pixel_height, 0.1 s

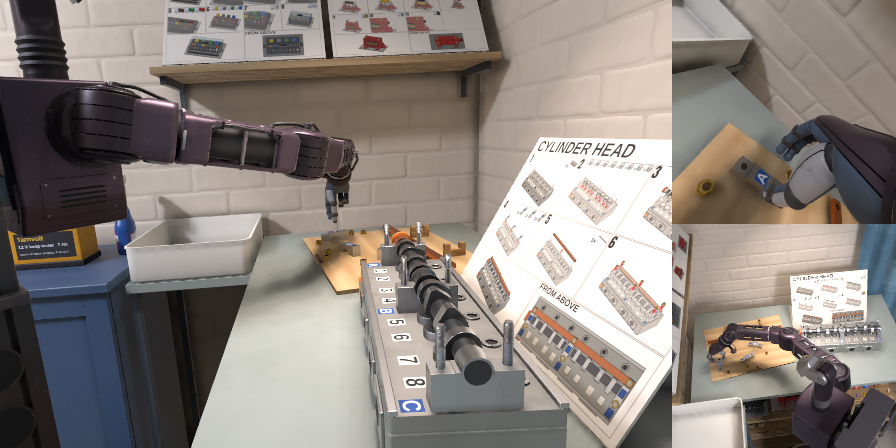R -19 223 1149, 0 100 0, -13 0 99, 36, tips 12 15 104, 20 64 105, 6 64 106, -8 34 55, -17 33 50. Base. Camera 294, -1 21 98, 100 5 0

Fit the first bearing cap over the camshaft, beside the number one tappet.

R332216072500500500499t500501500i500500501m500500500r500500500l500500500
